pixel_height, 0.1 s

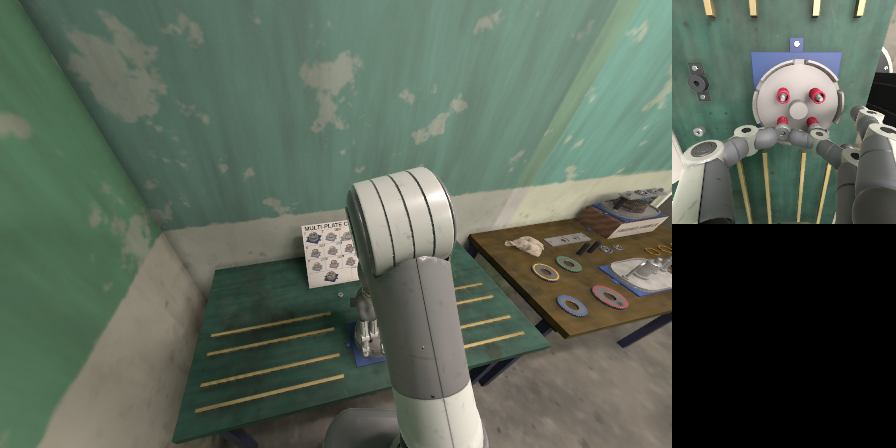R 108 769 410, 0 100 0, 16 0 -99, 12, tips 0 -20 159, 30 95 176, 0 15 161, -30 95 176. Base. Camera 864, 0 63 78, 100 0 0

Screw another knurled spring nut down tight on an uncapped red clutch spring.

R366322096500500500488t500506497i500500500m500491495r500500500 B500500500
